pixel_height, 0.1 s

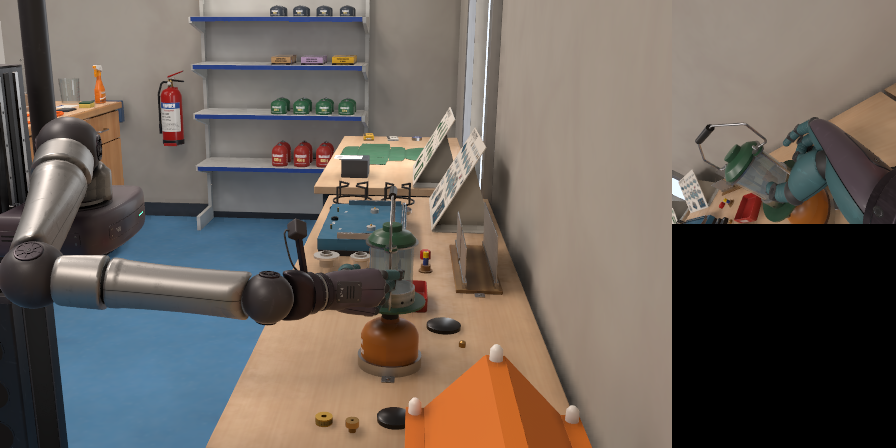R 70 415 1205, 30 14 94, 95 0 -30, 40, tips 15 9 124, 15 84 125, 7 44 74, -10 40 66, -22 39 60. Base. Camera 632, 0 27 96, 100 0 0

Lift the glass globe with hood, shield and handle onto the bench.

R378270216500500500501t500500500i500501500m500500500r500500500l500500500 B500500500
